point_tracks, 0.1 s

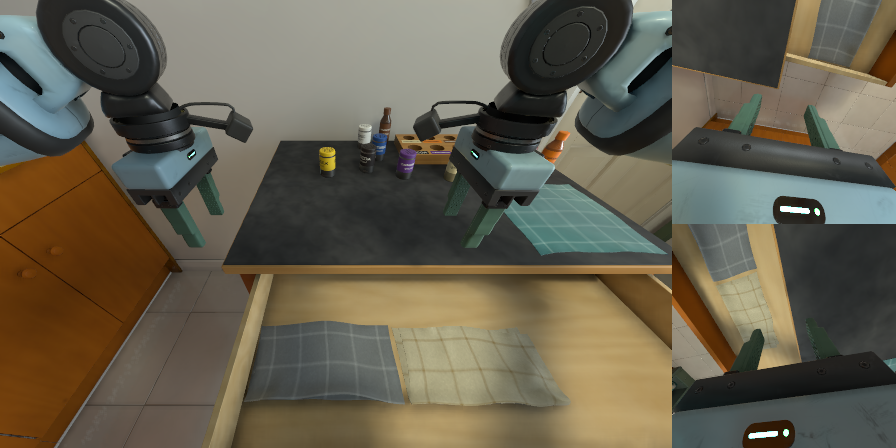R 185 -2 332, -1 74 67, 0 -67 74, 59. L -195 -3 335, -1 75 67, 0 67 -75, 60. Base. Head 0 42. Camera 1187, 0 -74 -67
0: (500.5, 142.0, 0.252)
1: (472.2, 241.2, 0.303)
2: (449.8, 205.3, 0.362)
10: (164.4, 142.3, 0.256)
11: (191.8, 240.8, 0.305)
12: (215.3, 205.0, 0.365)
base: (0.000, 0.000, 0.000)
head: (0.003, 0.733)

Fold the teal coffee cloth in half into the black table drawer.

0: (500.5, 142.0, 0.252)
1: (472.2, 241.2, 0.303)
2: (449.9, 205.4, 0.362)
10: (164.5, 142.3, 0.256)
11: (191.8, 240.8, 0.305)
12: (215.3, 205.0, 0.365)
base: (0.000, -0.020, 0.000)
